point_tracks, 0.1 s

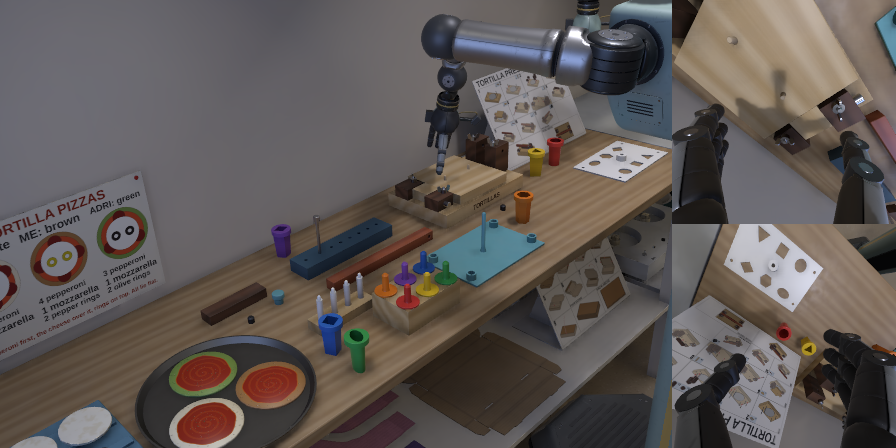R 720 -467 2099, 7 88 47, -15 48 -87, 90, tips 0 -54 145, 23 53 146, 0 53 146, -23 53 147. L 286 -191 2004, -7 82 56, -9 56 -82, 126, tips 0 76 145, 23 -74 147, 0 -73 147, -23 -75 146. Base. Camera 949, -8 -88 -47
0: (585.6, 21.4, 2.042)
1: (578.9, 57.8, 2.146)
2: (584.7, 68.5, 2.051)
3: (0.000, -0.054, 0.145)
4: (0.023, 0.053, 0.146)
5: (0.000, 0.053, 0.146)
6: (-0.023, 0.053, 0.147)
10: (444.5, 115.3, 1.936)
11: (438.7, 167.4, 1.943)
12: (437.1, 142.2, 2.064)
13: (0.000, 0.076, 0.145)
14: (0.023, -0.074, 0.147)
15: (0.000, -0.073, 0.147)
16: (-0.023, -0.075, 0.146)
base: (0.000, 0.000, 0.000)

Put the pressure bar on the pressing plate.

0: (582.8, 21.5, 2.039)
1: (576.6, 57.8, 2.144)
2: (582.2, 68.7, 2.048)
5: (0.000, 0.054, 0.146)
6: (-0.023, 0.052, 0.147)
10: (441.7, 116.8, 1.935)
11: (436.3, 169.0, 1.943)
12: (434.7, 143.6, 2.063)
14: (0.023, -0.074, 0.146)
15: (0.000, -0.074, 0.147)
base: (0.014, 0.042, 0.000)
